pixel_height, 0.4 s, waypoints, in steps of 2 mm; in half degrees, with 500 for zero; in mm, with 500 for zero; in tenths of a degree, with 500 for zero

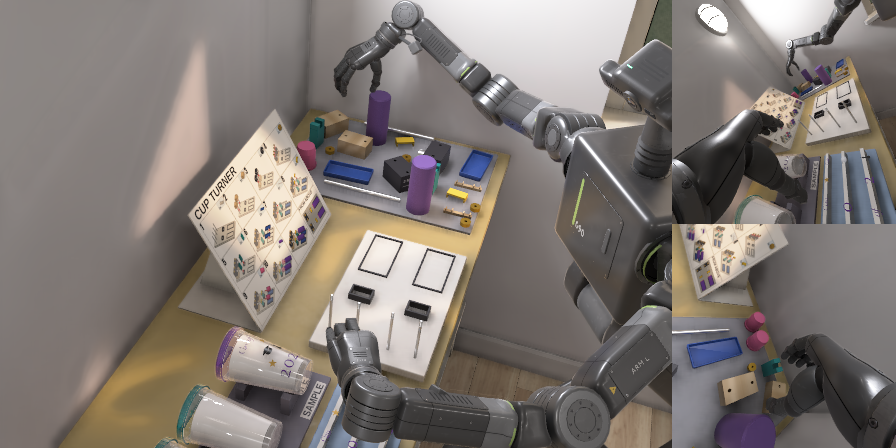R 114 1037 1818, -8 99 8, -93 -5 -35, 66, tips 15 7 124, 21 87 126, 4 88 125, -12 88 122, -28 90 109. L 89 1005 869, -7 89 44, 8 45 -89, 96, tips 15 12 123, 21 -106 124, 4 -106 125, -13 -107 122, -28 -104 102. Base. Camera 2029, 3 63 77, 100 -6 0

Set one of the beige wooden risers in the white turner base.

R349075506495552499499t500500500i500500500m500499500r500500500 B500500500
